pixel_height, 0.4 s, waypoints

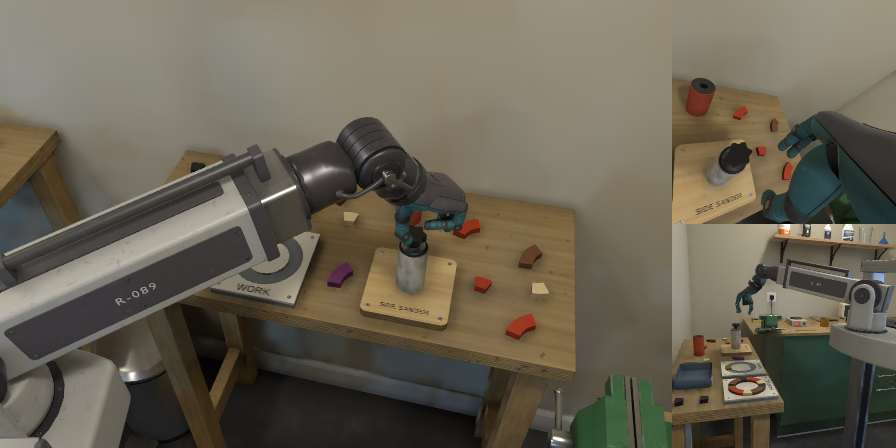R 119 676 648, 0 100 -1, 87 1 50, 52, tips 15 15 122, 23 82 123, 6 81 122, -8 32 78, -18 32 70. Base. Camera 883, -2 71 70, 100 2 0

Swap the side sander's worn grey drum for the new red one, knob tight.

R414214186501522500504t500497500i500500500m500502500r500499500l501500500 B500500500
